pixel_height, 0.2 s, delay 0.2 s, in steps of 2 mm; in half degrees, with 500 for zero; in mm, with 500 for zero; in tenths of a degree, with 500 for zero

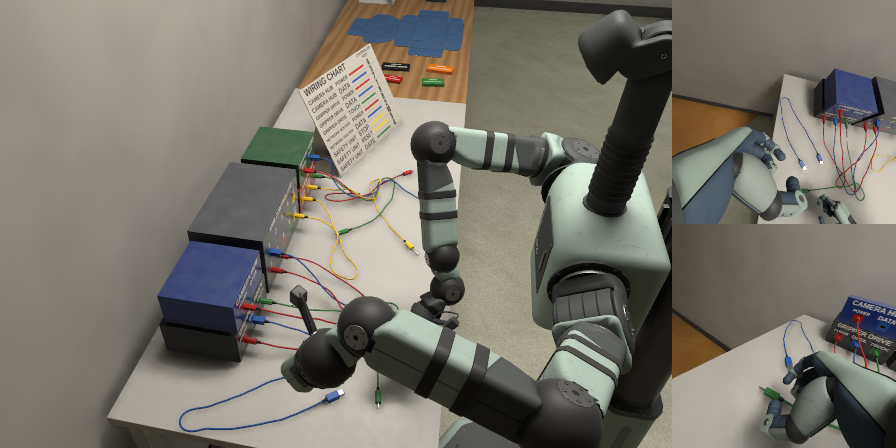R 117 994 696, -3 81 -58, -100 -1 4, 15, tips 14 20 90, 14 58 91, 5 37 62, -8 34 55. L -38 716 545, 30 52 80, 70 -69 19, 15, tips 14 -20 90, 14 -58 92, 5 -36 63, -8 -34 55. Base. Camera 1867, -1 65 76, 100 1 0

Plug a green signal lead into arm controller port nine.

R394373434500500500499t500501500i500498500m500500500r500501500 L315348576500500500499t500500500i500500500m500500500r499500500 B500500500
